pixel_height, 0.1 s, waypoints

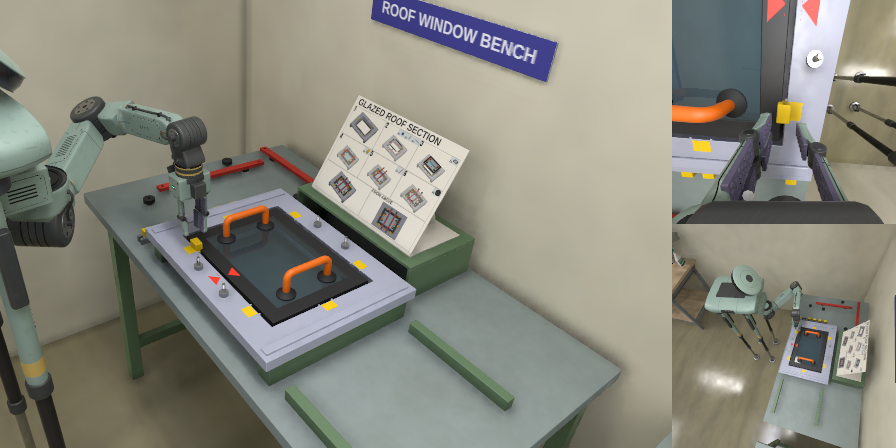R -289 803 1223, 1 100 0, -72 1 -69, 31. Base. Camera 953, 5 53 85, 100 -8 0

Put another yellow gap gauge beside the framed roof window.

R187220151500483501500 B500500500
